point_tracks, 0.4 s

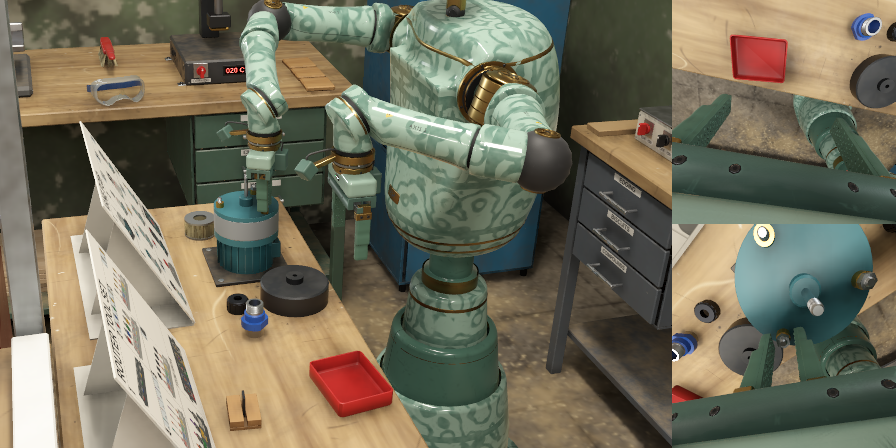R -142 -43 1907, -3 89 45, 15 -44 88, 23. L 22 19 1570, -3 90 44, -29 -43 85, 110. Base. Camera 979, 4 -89 -45
0: (263.4, 145.1, 1.853)
1: (261.0, 205.8, 1.888)
2: (265.7, 196.7, 1.926)
10: (351.3, 166.8, 1.517)
11: (336.9, 217.4, 1.626)
12: (360.8, 252.7, 1.515)
base: (0.000, 0.000, 0.000)

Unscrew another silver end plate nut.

0: (263.3, 145.0, 1.853)
1: (262.1, 203.7, 1.896)
2: (264.8, 198.4, 1.918)
10: (351.3, 166.9, 1.517)
11: (336.9, 217.5, 1.626)
12: (360.8, 252.7, 1.515)
